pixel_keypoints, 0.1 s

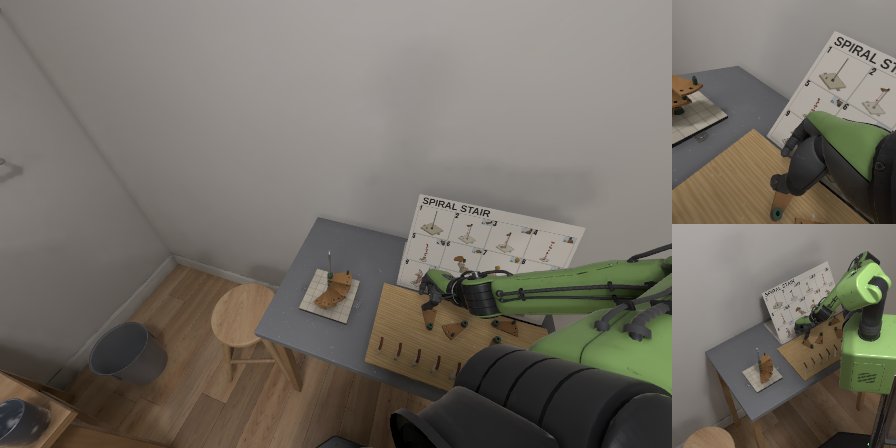R 239 203 737, -21 70 68, 6 -68 73, 18, tips 15 24 124, 15 70 126, 7 43 74, -10 40 66. Base. Head -29 46. Camera 771, 0 -70 -72

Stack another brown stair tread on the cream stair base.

R615590511594637503592623497t500500500i500500500m500500500r500500500 B500500500
